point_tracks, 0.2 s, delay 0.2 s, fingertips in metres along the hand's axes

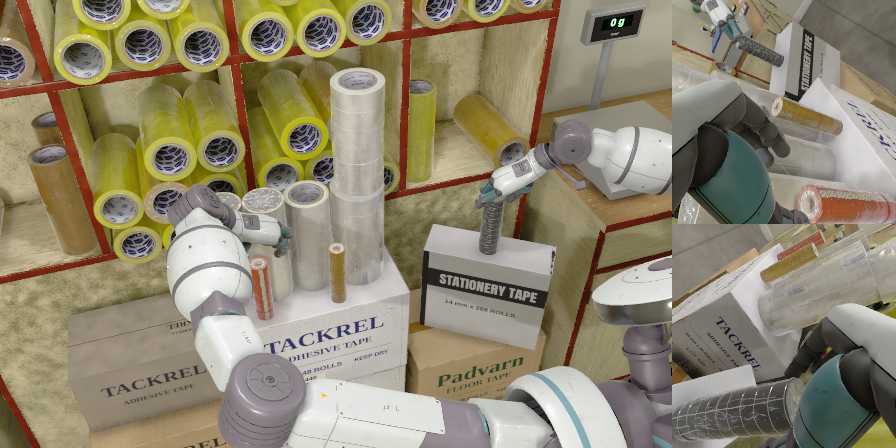R 407 -59 1743, -16 41 90, -95 18 -26, 45, tips 21 13 153, 22 102 154, 8 55 89. L -170 64 1528, -8 42 90, -96 21 -19, 60, tips 21 -18 153, 30 -98 155, 6 -98 155. Camera 2122, -4 -77 -64
0: (513.6, 177.4, 1.635)
1: (506.2, 197.6, 1.751)
2: (483.5, 202.0, 1.734)
3 thumb: (0.021, 0.013, 0.153)
4 index: (0.022, 0.102, 0.154)
5 middle: (0.008, 0.055, 0.089)
10: (257.9, 229.4, 1.419)
11: (241.2, 255.7, 1.520)
12: (276.4, 247.8, 1.535)
13 thumb: (0.021, -0.018, 0.153)
14 index: (0.030, -0.098, 0.155)
15 middle: (0.006, -0.098, 0.155)

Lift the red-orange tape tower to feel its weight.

0: (514.1, 174.3, 1.629)
1: (506.6, 194.7, 1.745)
2: (483.9, 199.2, 1.729)
5 middle: (0.008, 0.054, 0.092)
10: (256.6, 230.3, 1.426)
11: (240.5, 255.8, 1.528)
12: (275.7, 248.2, 1.541)
